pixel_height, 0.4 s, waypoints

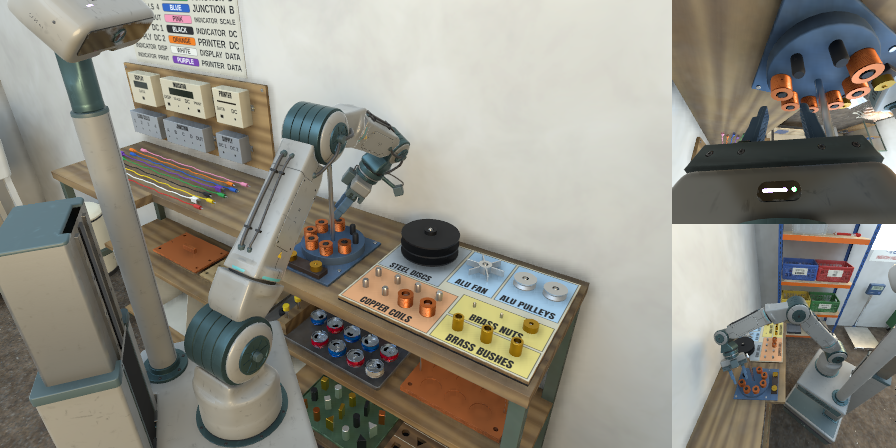R -16 580 1103, -60 80 8, -14 -1 -99, 45. Base. Camera 668, -2 49 87, 100 4 0

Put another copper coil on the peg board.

R338221050500500500500 B500500500
